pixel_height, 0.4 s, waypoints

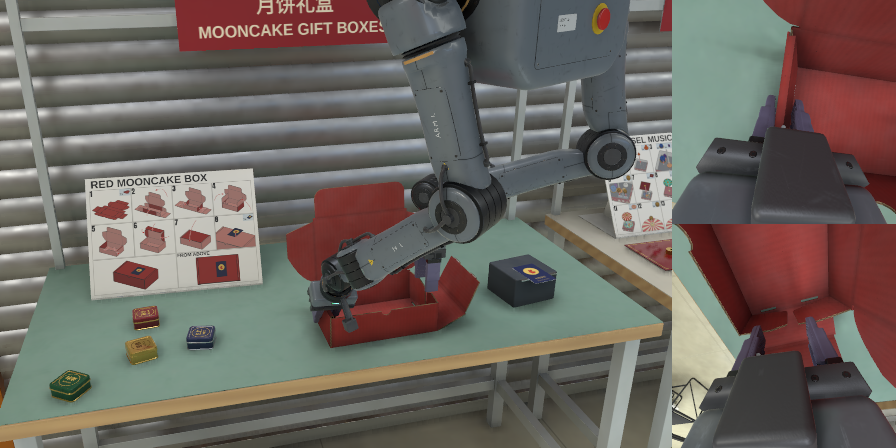R 197 678 1340, -1 100 1, -21 -1 98, 60. L -35 739 1292, -21 80 56, 96 7 25, 25. Base. Camera 775, 0 37 93, 100 1 0

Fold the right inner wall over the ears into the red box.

R454259137522563520500 L324315033499499502498 B500500500
